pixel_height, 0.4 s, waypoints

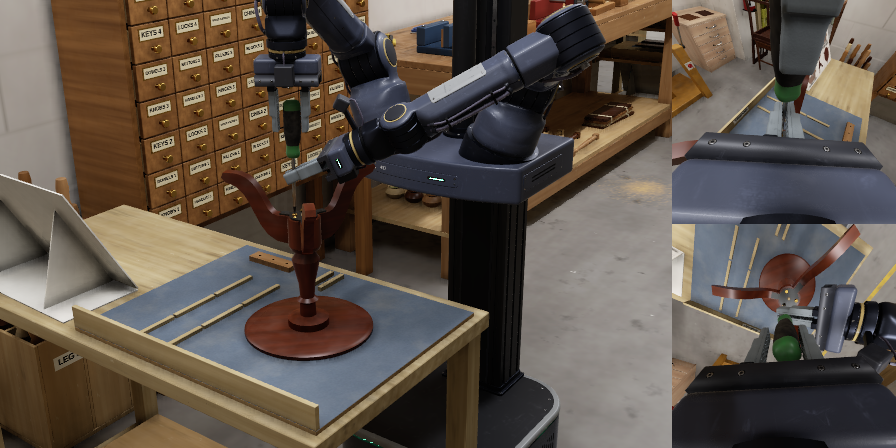R -93 425 1549, 0 100 1, 99 0 -13, 41. L -95 520 1548, -89 42 16, 18 0 98, 5. Base. Camera 848, -1 37 93, 100 3 0

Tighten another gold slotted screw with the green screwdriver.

R290124422500500500460 L291175327500500500495 B500500500
